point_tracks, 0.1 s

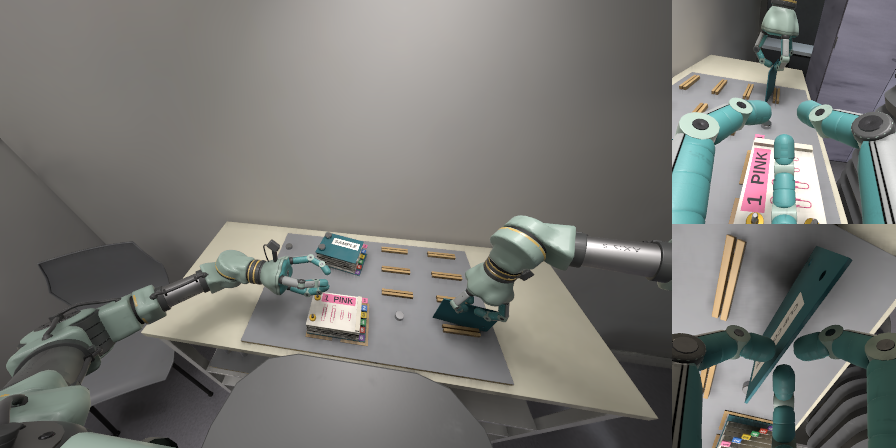R 331 209 556, 0 75 66, -28 64 -72, 18, tips 0 -16 132, 15 8 132, -15 9 132. L -30 135 540, 99 10 -11, -11 3 -99, 25, tips 0 21 147, 18 -10 146, -18 -10 146. Base. Camera 630, 0 -75 -67
0: (491.1, 279.2, 0.476)
1: (467.4, 300.6, 0.569)
2: (469.6, 314.3, 0.542)
3: (0.000, -0.016, 0.132)
4: (0.015, 0.008, 0.132)
5: (-0.015, 0.009, 0.132)
10: (274.7, 273.1, 0.553)
11: (320.9, 281.8, 0.517)
12: (324.1, 276.6, 0.562)
13: (0.000, 0.021, 0.147)
14: (0.018, -0.010, 0.146)
15: (-0.018, -0.010, 0.146)
base: (0.000, 0.000, 0.000)

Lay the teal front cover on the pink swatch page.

0: (488.6, 281.6, 0.484)
1: (465.9, 303.6, 0.574)
2: (467.6, 314.7, 0.552)
3: (0.000, -0.013, 0.132)
4: (0.011, 0.006, 0.132)
5: (-0.011, 0.007, 0.132)
13: (0.000, 0.020, 0.147)
